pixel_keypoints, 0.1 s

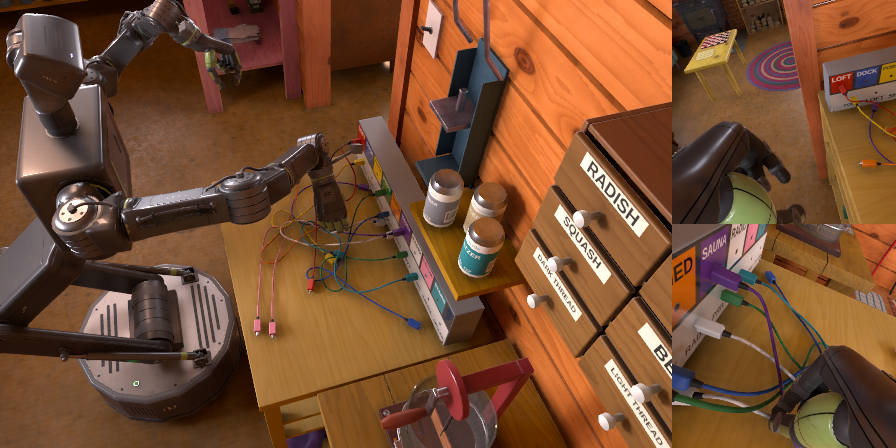R 23 3 1386, 25 57 78, 16 77 -61, 0, tips 15 42 125, 16 52 126, 6 44 74, -10 40 66, -21 39 59. L -282 -373 1409, 18 83 52, -86 39 -33, 12, tips 15 -27 124, 15 -66 125, 6 -43 74, -10 -40 66, -21 -40 59. Base. Camera 1125, 1 -62 -78

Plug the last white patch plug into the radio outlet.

R495458501t502518492i503481492m500500497r500500497l501500497 L380219500388289501397286499t500501500i500500500m500500500r500500500l500500500 B500500500
